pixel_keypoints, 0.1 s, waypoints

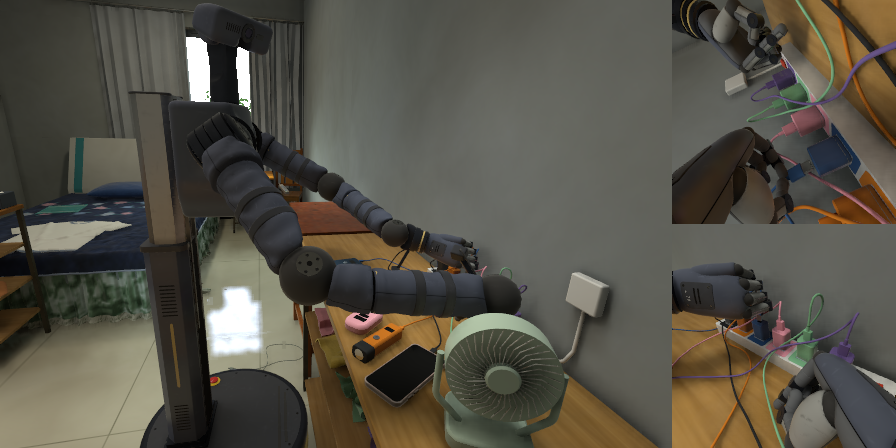R 279 212 751, -35 60 72, 85 -13 52, 0, tips 21 44 80, 17 48 125, 6 43 75, -10 40 66, -21 35 61. L 366 101 885, 90 19 40, -36 -23 90, 0, tips 15 -39 107, 19 -52 109, 7 -45 63, -10 -43 56, -22 -41 51. Base. Camera 442, 3 -96 -28

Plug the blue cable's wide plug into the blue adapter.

R659602499t501501501i500500500m500500500r500500501l500500500 L601544501634553499640557499t503494497i501506496m500500501r500501501l501500501 B500500500
